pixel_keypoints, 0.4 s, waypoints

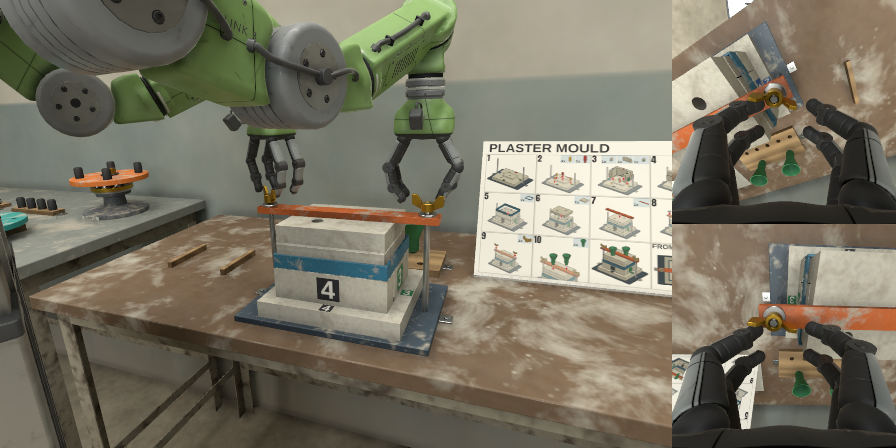R 143 -52 683, 4 96 29, -95 -6 31, 46, tips 18 -30 146, 18 32 147, -18 31 147, -18 -32 146. L -114 -72 786, 4 96 29, -65 -20 73, 45, tips 19 32 147, 18 -30 146, -18 -32 146, -18 32 147. Base. Camera 371, -4 -96 -29

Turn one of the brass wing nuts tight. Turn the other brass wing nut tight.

R574344416596467417550464422t500497500i500500500m500500500r500500500 L401348458399445464418453456t500500500i500496500m500499500r500500500 B500500500
